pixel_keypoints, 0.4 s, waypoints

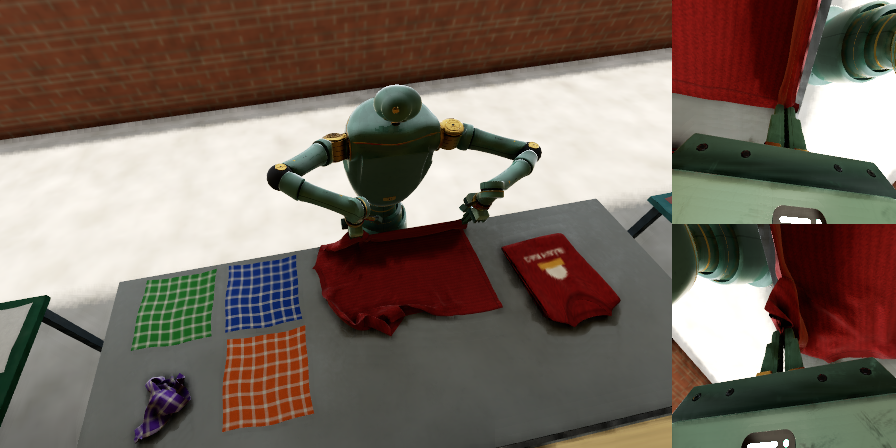R 61 30 1272, -3 38 93, 17 91 -37, 5. L 530 -13 1349, -14 52 85, -18 -85 49, 3. Base. Camera 1955, -4 -62 -78

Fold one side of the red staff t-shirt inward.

R519500492515511495517524491 L643473496625491498630502495 B500500500
